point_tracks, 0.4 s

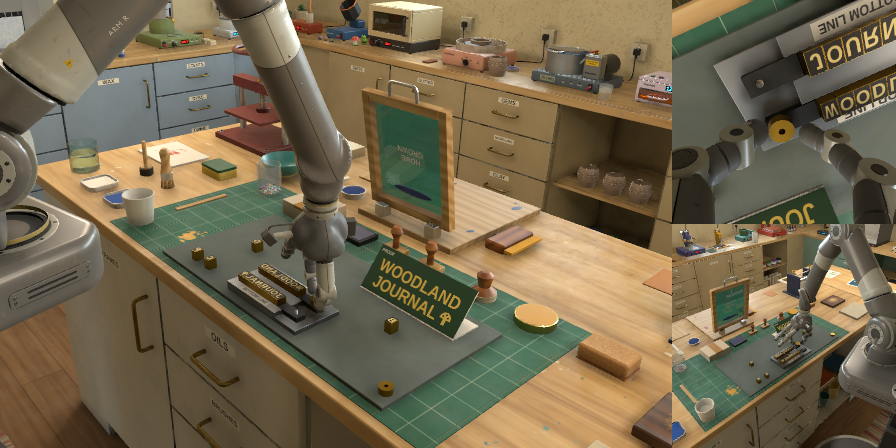R -36 125 1238, -5 84 54, -28 -53 80, 28, tips 0 -27 176, 30 120 161, 0 24 178, -30 119 162. Base. Camera 693, 2 -91 -42
0: (318.1, 236.9, 1.173)
1: (318.9, 299.0, 1.219)
2: (312.2, 283.0, 1.257)
3: (0.000, -0.027, 0.176)
4: (0.030, 0.120, 0.161)
5: (0.000, 0.024, 0.178)
6: (-0.030, 0.119, 0.162)
base: (0.000, 0.000, 0.000)

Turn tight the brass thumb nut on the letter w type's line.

0: (325.3, 235.8, 1.184)
1: (327.3, 296.3, 1.233)
2: (303.5, 288.1, 1.244)
4: (0.030, 0.125, 0.157)
5: (0.000, 0.023, 0.178)
6: (-0.030, 0.123, 0.157)
